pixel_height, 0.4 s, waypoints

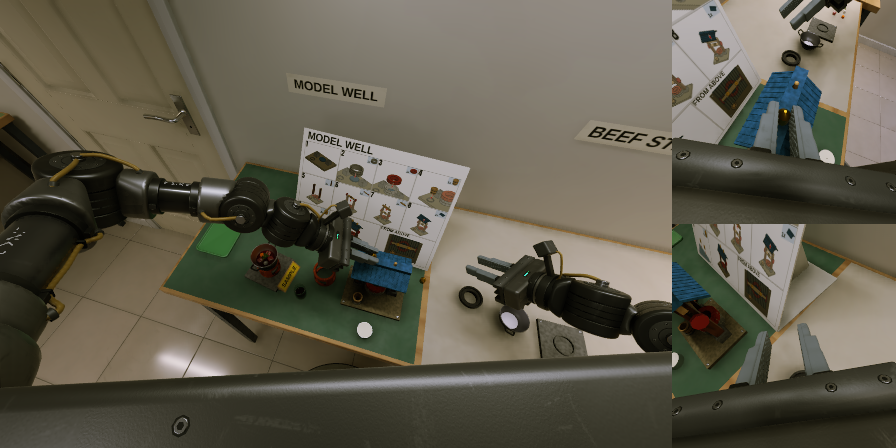R 327 569 269, -47 60 65, 81 0 58, 31. L 79 535 277, 84 54 -6, -8 1 -100, 14. Base. Camera 709, 0 83 56, 100 0 0

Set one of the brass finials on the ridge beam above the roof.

R477264140500500500500 L370254175499500503514 B500500500
